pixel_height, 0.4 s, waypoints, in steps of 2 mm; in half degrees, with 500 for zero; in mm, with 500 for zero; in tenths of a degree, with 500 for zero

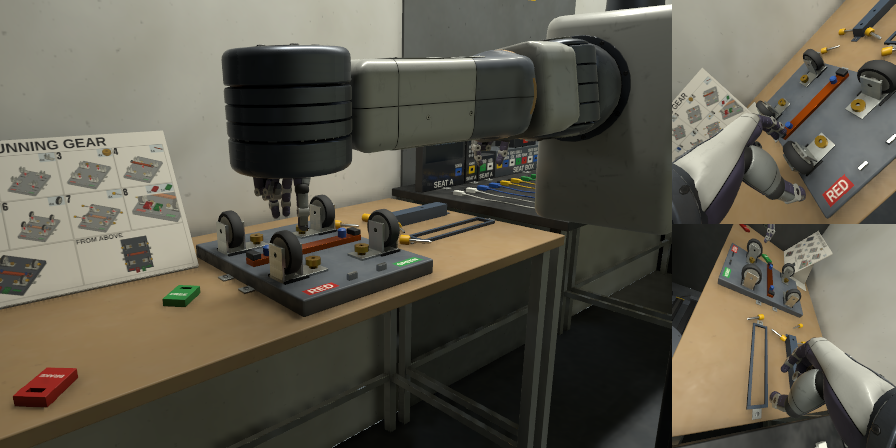R 371 177 1260, 0 100 0, -98 0 -20, 20, tips 15 22 124, 15 71 126, 6 43 74, -10 40 66, -21 39 60. L -78 201 825, 0 100 -1, 44 -1 -90, 85, tips 15 3 124, 24 -97 125, 6 -97 125, -10 -40 66, -21 -39 59. Base. Camera 1164, -1 25 97, 100 2 0

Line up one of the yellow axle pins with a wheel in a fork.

R435177470501471500501t500500500i500500500m500500499l500500500 L304205493500557499499t500501500i500499499m500500500r500500500l500501500
